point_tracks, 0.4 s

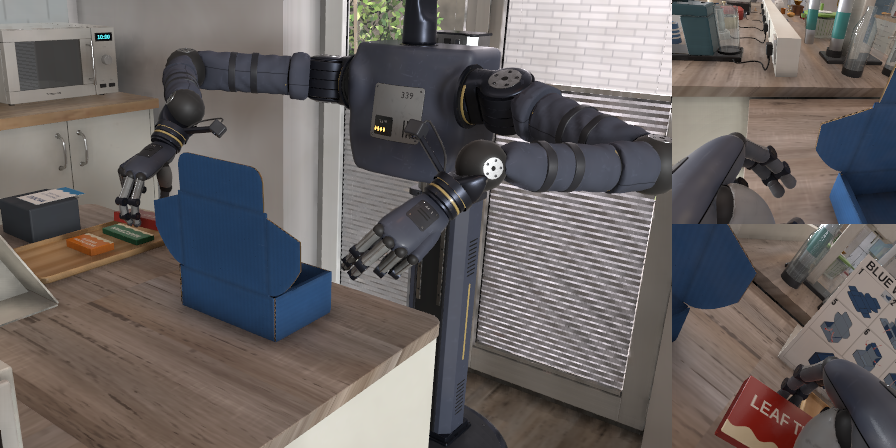R -347 -14 1293, -9 97 22, -52 14 -84, 53, tips 15 12 124, 24 80 125, 7 80 125, -10 42 56, -22 42 51. L 33 56 1009, -59 62 52, 46 -27 85, 26, tips 15 -26 124, 23 -68 125, 6 -67 125, -10 -40 66, -22 -39 59. Base. Camera 1379, 2 -95 -32
0: (148.2, 150.3, 1.267)
1: (160.9, 212.6, 1.324)
2: (131.2, 217.9, 1.263)
3: (0.015, 0.012, 0.124)
4: (0.024, 0.080, 0.125)
5: (0.007, 0.080, 0.125)
6: (-0.010, 0.042, 0.056)
7: (-0.022, 0.042, 0.051)
10: (412.2, 209.1, 0.947)
11: (365.0, 256.8, 1.029)
12: (351.2, 267.0, 0.990)
13: (0.015, -0.026, 0.124)
14: (0.023, -0.068, 0.125)
15: (0.006, -0.067, 0.125)
16: (-0.010, -0.040, 0.066)
17: (-0.022, -0.039, 0.059)
base: (0.000, 0.000, 0.000)

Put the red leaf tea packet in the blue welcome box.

0: (197.1, 148.5, 1.247)
1: (202.6, 213.6, 1.292)
2: (181.1, 216.3, 1.242)
3: (0.016, 0.027, 0.123)
4: (0.023, 0.071, 0.124)
5: (0.007, 0.073, 0.124)
6: (-0.010, 0.043, 0.056)
7: (-0.021, 0.041, 0.052)
10: (412.4, 209.2, 0.947)
11: (365.1, 256.9, 1.029)
12: (351.3, 267.2, 0.990)
16: (-0.010, -0.041, 0.066)
17: (-0.021, -0.039, 0.059)
